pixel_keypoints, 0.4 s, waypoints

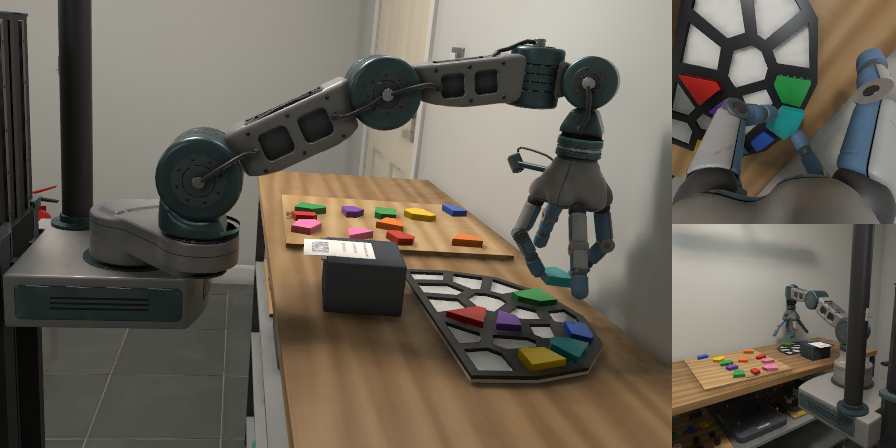R 316 63 958, -9 96 26, 99 11 -5, 33, tips 0 -25 157, 113 0 146, 0 27 158, -118 0 144. Base. Camera 359, 9 -96 -26

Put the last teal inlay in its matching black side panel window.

R744480483715599484742604483t500502500i500500500m500495498r500500499 B500500500
